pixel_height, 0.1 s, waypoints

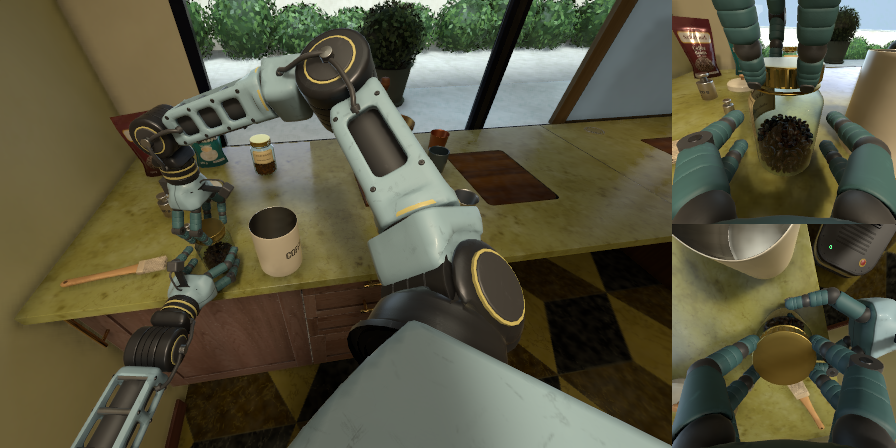R -282 410 416, 0 100 0, -16 0 -99, 49, tips 19 -32 130, 19 33 131, -19 33 131, -19 -33 131. L -284 478 389, 1 17 99, 100 0 -1, 86, tips 19 52 132, 19 -50 132, -19 -50 132, -19 50 132. Camera 536, 0 69 72, 100 0 0

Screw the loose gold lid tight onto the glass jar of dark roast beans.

R207228124500500499486t499530491i503452477m503452476r503547477 L214252054500499500507t500503499i500495499m500495499r500505499
